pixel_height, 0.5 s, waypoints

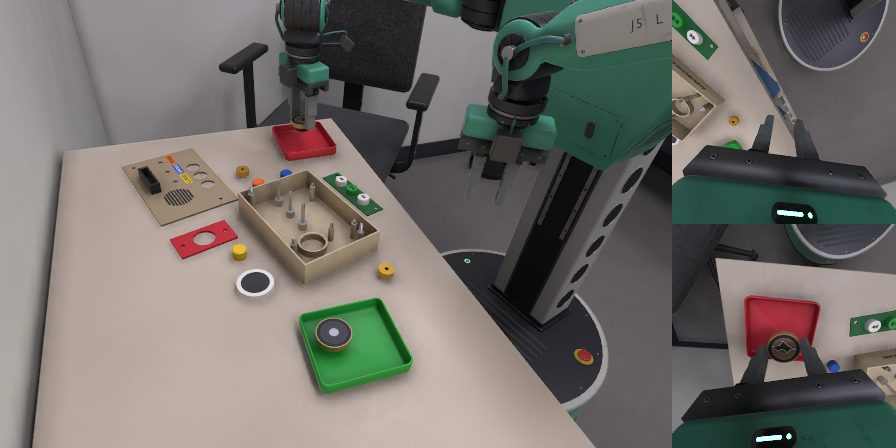R -43 437 875, 0 100 -1, 59 -1 -81, 46. L 241 373 541, 0 100 0, 96 0 -27, 30. Base. Camera 506, 4 63 77, 100 -6 0

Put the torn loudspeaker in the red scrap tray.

R300132028500500500497 L485192133500500500500 B500500500
